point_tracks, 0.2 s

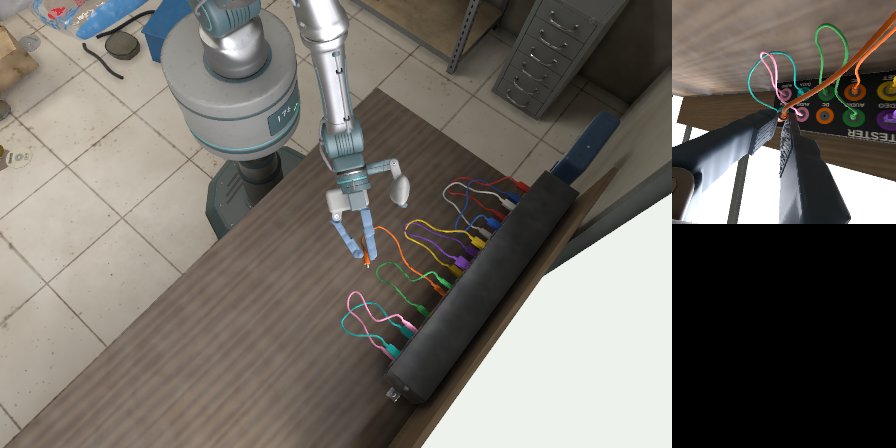R 68 63 970, 22 97 10, 98 -22 -3, 10. Base. Camera 1067, 1 -38 -92
0: (355.0, 197.2, 0.958)
1: (360.4, 254.3, 0.971)
2: (374.1, 251.3, 0.970)
base: (0.000, 0.000, 0.000)

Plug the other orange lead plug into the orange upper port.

0: (355.2, 213.1, 0.947)
1: (376.9, 266.0, 0.964)
2: (388.0, 259.4, 0.966)
